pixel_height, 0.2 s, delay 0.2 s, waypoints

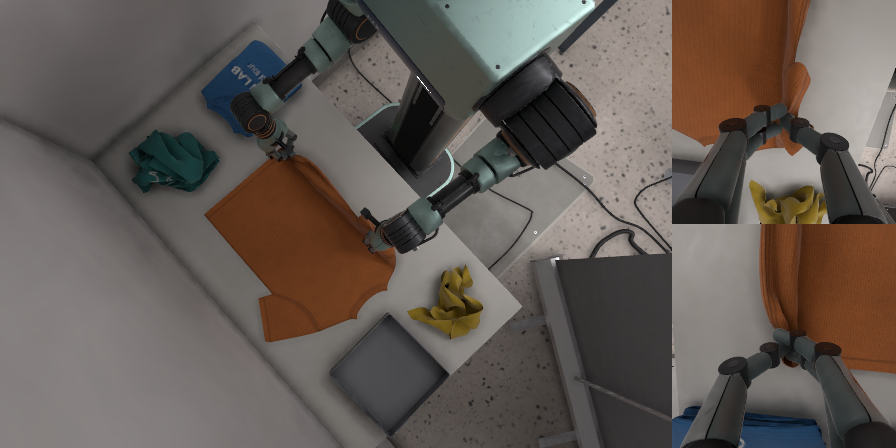R -126 1271 332, 29 95 -15, -66 8 -75, 0, tips 0 -1 143, 12 -4 145, -12 7 145. L 106 1210 98, -16 99 5, 68 8 73, 0, tips 0 4 146, 12 -5 147, -12 -9 146. Base. Camera 1322, 0 99 10, 100 0 0

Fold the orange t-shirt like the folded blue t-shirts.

R285152053502510499501t500522485i500482489m500481490 L369239116499506500501t500471481i500523487m500523488 B500500500
